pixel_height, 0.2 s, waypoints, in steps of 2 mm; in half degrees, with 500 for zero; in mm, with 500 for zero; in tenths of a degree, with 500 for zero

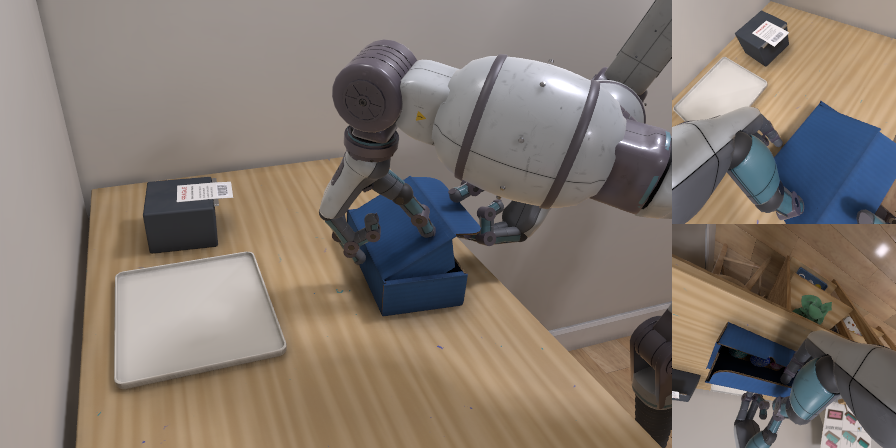R 187 414 747, -95 -7 -30, 3 95 -32, 13, tips 21 34 153, 23 81 155, 9 54 93. L 78 437 701, 56 83 8, 82 -54 -19, 61, tips 22 -2 153, 22 -113 154, 8 -54 93. Base. Camera 1321, 0 50 86, 100 -1 0

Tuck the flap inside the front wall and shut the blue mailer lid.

R462211453499500503501t500500500i500500500m500500500 L388240442500500500499t500499500i500500500m500500500 B500500500
